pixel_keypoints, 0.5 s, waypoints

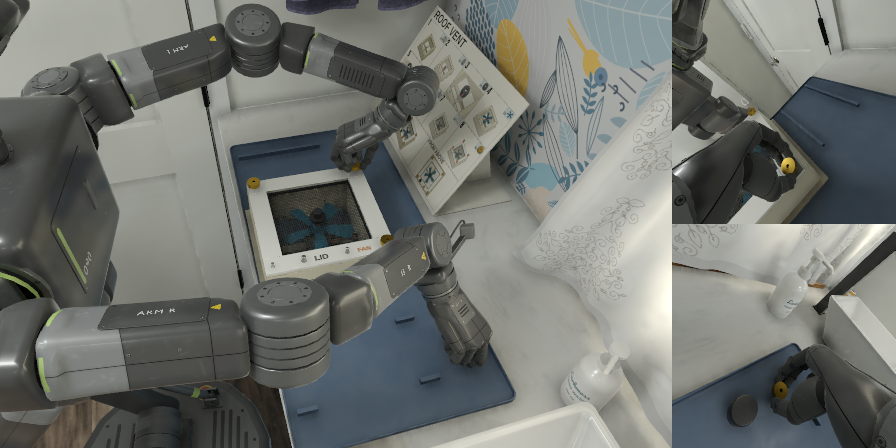R 212 214 900, -2 68 74, 70 53 -47, 19, tips 15 28 125, 24 61 126, 6 62 126, -10 40 66, -21 40 59. L 37 -124 1079, -2 64 77, 100 3 0, 16, tips 14 -28 124, 23 -61 125, 6 -58 125, -10 -43 56, -22 -42 51. Base. Camera 822, 2 -68 -74

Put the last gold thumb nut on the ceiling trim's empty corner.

R636618490615672486626684495t501514496i498493498m500493497r500500494l501501495 L520340499521409500511408500t499486496i499507498m501502500r500500500l501500500 B500500500
